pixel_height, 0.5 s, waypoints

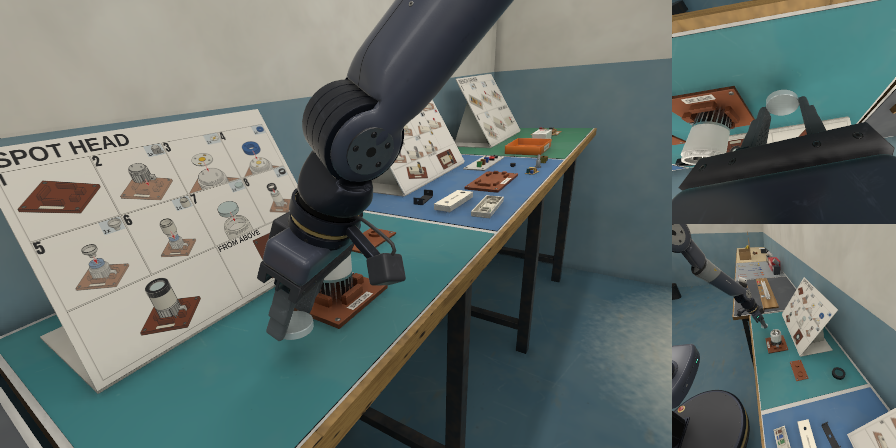R -71 247 382, -36 91 20, -48 0 -88, 43. Base. Camera 308, -3 35 94, 100 8 0

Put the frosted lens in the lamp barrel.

R312236120500504501490 B500500500
